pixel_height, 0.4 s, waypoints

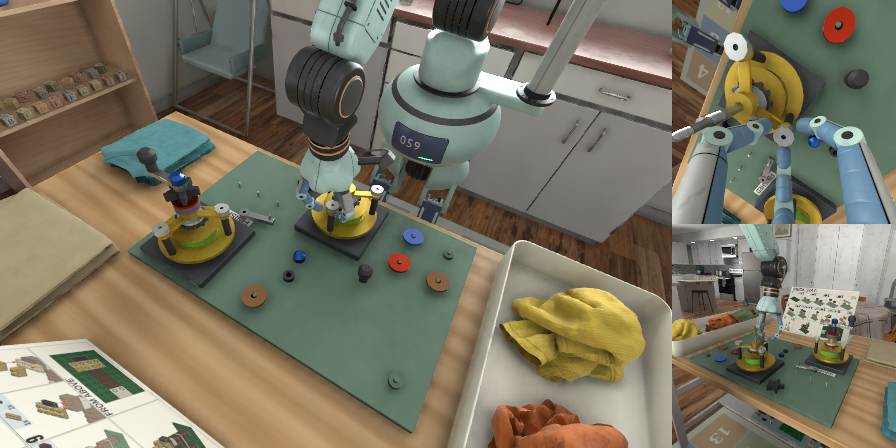R 27 433 430, 10 98 18, -44 20 -87, 34, tips 0 -25 147, 22 12 146, -22 13 146. Base. Camera 553, 6 75 66, 100 -8 0

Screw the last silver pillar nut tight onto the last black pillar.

R331204121489401482500i499500500m500500500 B500500500
